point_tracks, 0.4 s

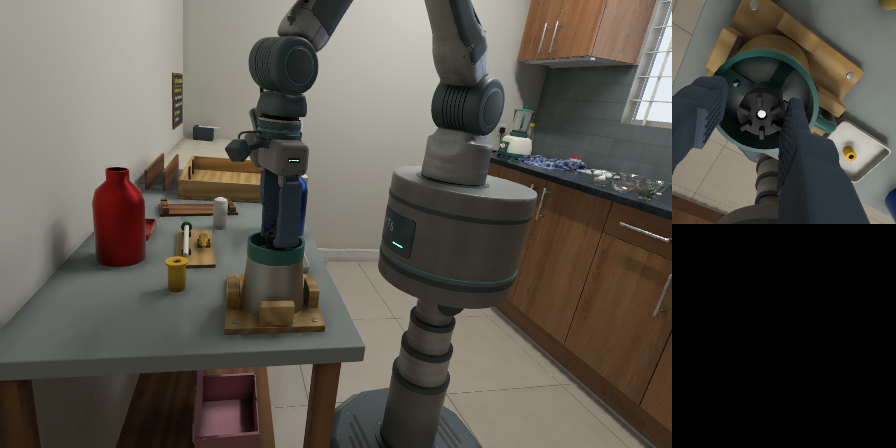R -101 10 645, -11 94 31, -49 -33 81, 45. Base. Camera 1171, 12 -94 -31
0: (276.6, 154.6, 0.607)
1: (279.6, 236.3, 0.619)
2: (264.7, 222.6, 0.671)
base: (0.000, 0.000, 0.000)

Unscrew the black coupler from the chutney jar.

0: (279.9, 154.3, 0.613)
1: (277.4, 235.5, 0.620)
2: (272.5, 221.7, 0.679)
